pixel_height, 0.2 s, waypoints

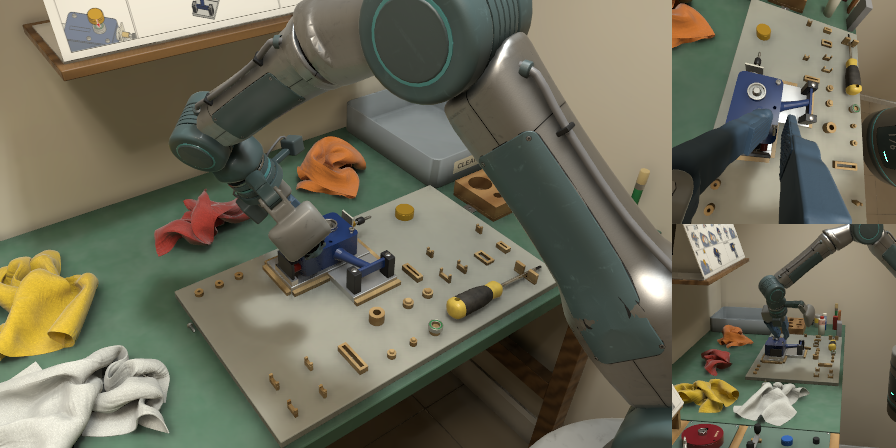R -29 579 740, 52 82 23, 47 -5 -88, 16. Base. Camera 695, 0 60 80, 100 0 0

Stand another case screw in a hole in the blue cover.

R313233116483494533503 B500500500
